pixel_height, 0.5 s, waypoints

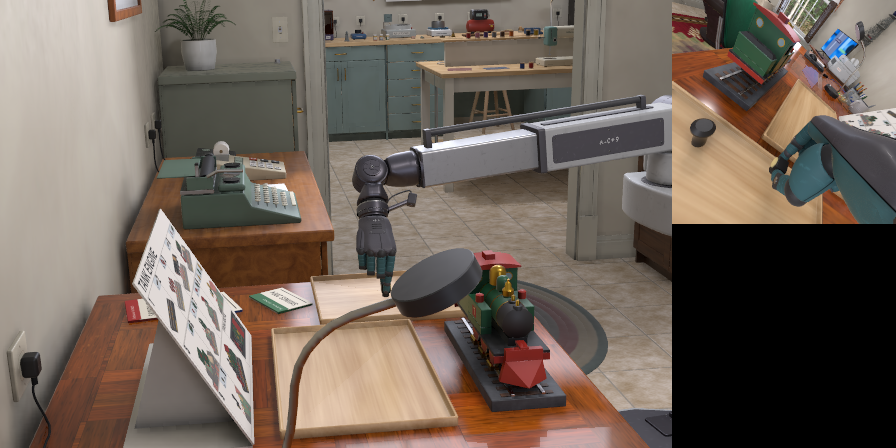R 79 593 1694, 0 100 -1, 7 0 -100, 0, tips 15 36 121, 16 64 122, 7 32 72, -8 29 65, -17 31 57. Base. Camera 659, -1 26 96, 100 3 0

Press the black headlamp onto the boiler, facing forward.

R408261135500537500500t501510496i502488497m500501497r499500497l501500501 B500500500
